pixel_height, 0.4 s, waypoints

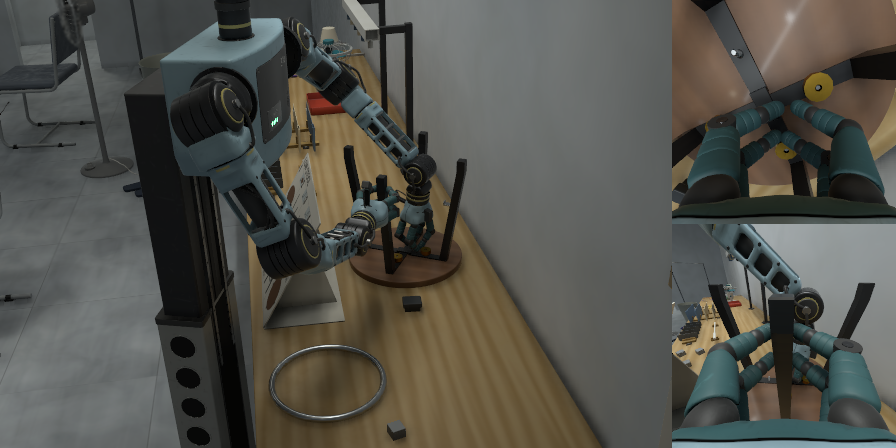R 70 775 1640, 36 0 93, 93 0 -36, 12, tips 18 -15 130, 19 14 129, -19 14 129, -19 -15 130. L 155 983 1776, -6 100 7, 75 0 66, 5, tips 19 14 128, 19 -7 125, -19 -10 127, -19 4 124. Base. Camera 1025, -2 46 89, 100 5 0

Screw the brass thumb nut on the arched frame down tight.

R381196251500500500488t500534478i500453447m500453448r500549450 L414244042499504500528t500510503i500483506m500484504r500520507 B500500500
